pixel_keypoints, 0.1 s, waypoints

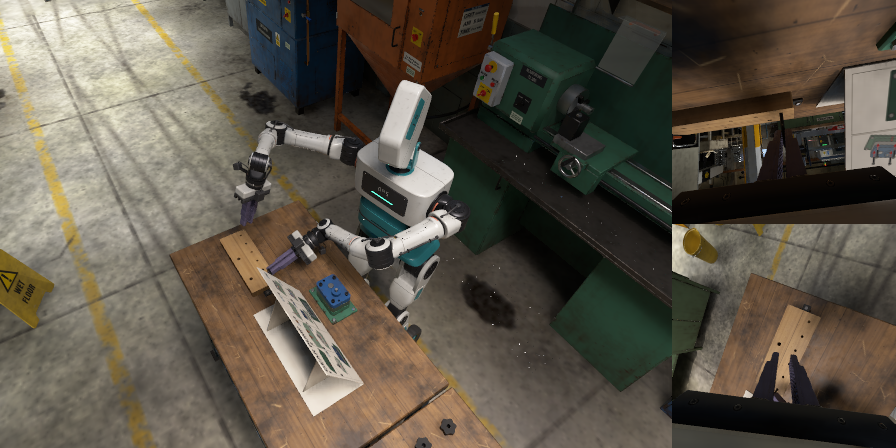R -332 -12 1642, -28 76 59, 62 -33 71, 20. L -241 171 1647, -80 59 -5, 52 65 -56, 6. Base. Camera 2310, 4 -66 -75

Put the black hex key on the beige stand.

R416455499406496500414491500 L461538500437574497432560503 B500500500
